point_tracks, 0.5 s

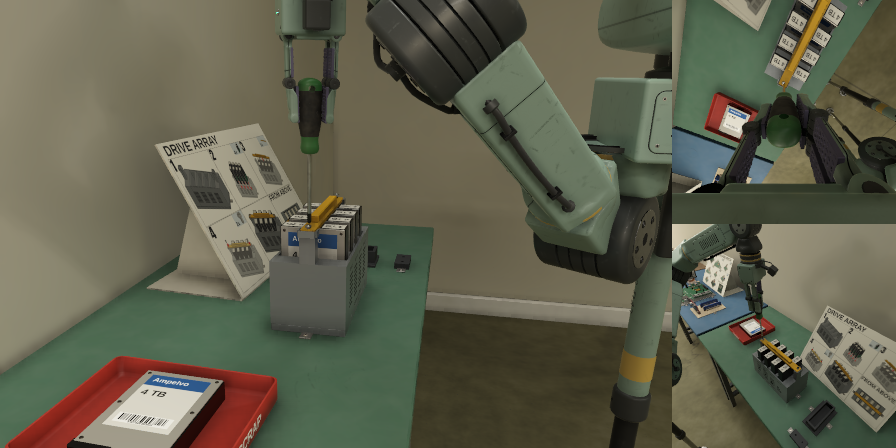R -36 -157 748, -2 95 30, 96 -6 26, 31. Base. Camera 385, 1 -96 -27
0: (309.1, 13.1, 0.713)
1: (290.5, 107.5, 0.742)
2: (326.8, 107.2, 0.755)
base: (0.000, 0.000, 0.000)

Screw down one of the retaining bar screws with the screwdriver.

0: (309.7, 13.2, 0.714)
1: (308.6, 108.0, 0.740)
2: (310.5, 106.6, 0.760)
